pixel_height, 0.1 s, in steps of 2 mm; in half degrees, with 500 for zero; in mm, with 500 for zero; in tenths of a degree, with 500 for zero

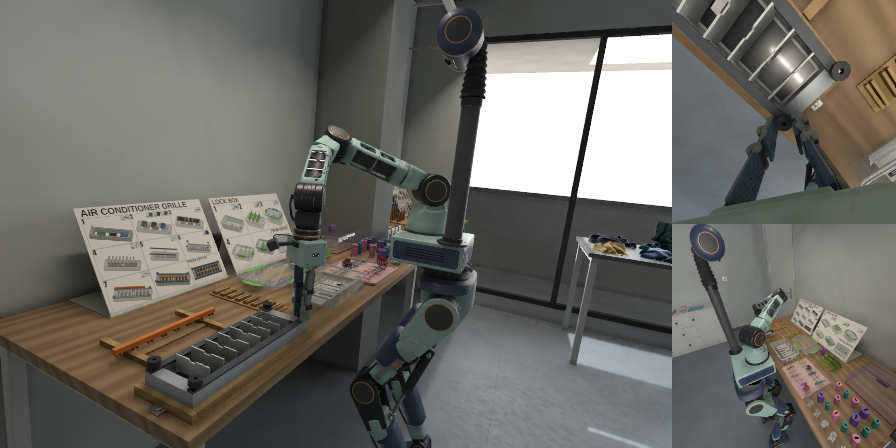R -54 376 874, 0 100 -1, -55 0 84, 24. Base. Camera 1211, 1 17 98, 100 -8 0

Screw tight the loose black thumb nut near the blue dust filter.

R301309418500542500476 B500500500
